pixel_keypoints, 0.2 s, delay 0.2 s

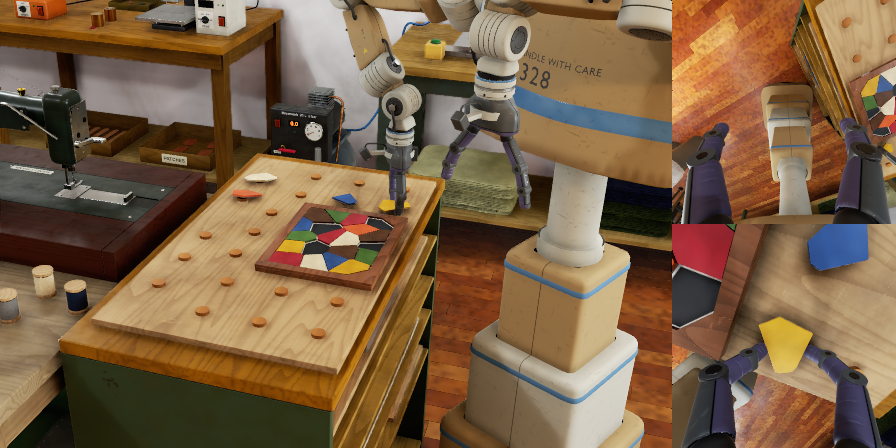R 134 -46 1911, -2 89 46, -11 -45 88, 41, tips 0 -27 146, 0 31 147. L 232 -61 1338, -1 89 45, -71 -33 63, 126, tips 0 75 146, 0 -74 147. Base. Camera 853, 1 -89 -45

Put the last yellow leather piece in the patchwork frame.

R560387497560470499556455496t500500500i500498500 L654332500610420500686462500
